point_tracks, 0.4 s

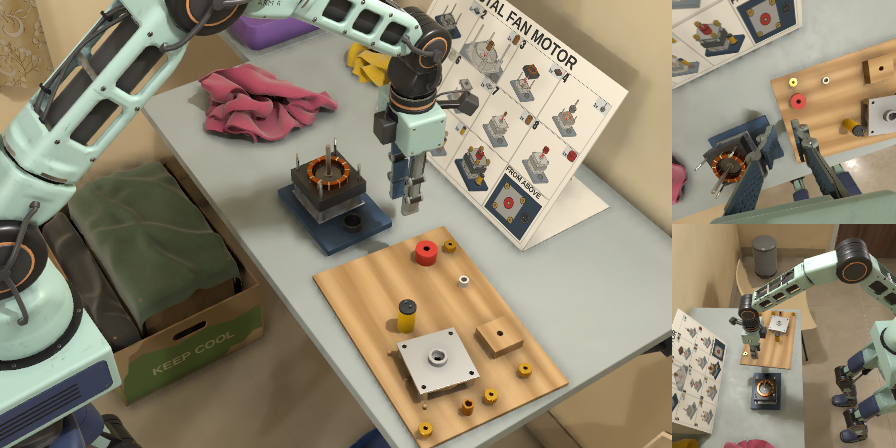R 104 -45 1371, -1 69 73, 41 67 -62, 27. Base. Camera 1092, 0 -69 -73
0: (408.5, 133.0, 1.283)
1: (396.4, 183.1, 1.386)
2: (410.6, 203.3, 1.356)
base: (0.000, 0.000, 0.000)

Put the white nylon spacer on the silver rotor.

0: (459.8, 182.3, 1.269)
1: (443.4, 228.6, 1.372)
2: (459.8, 251.4, 1.341)
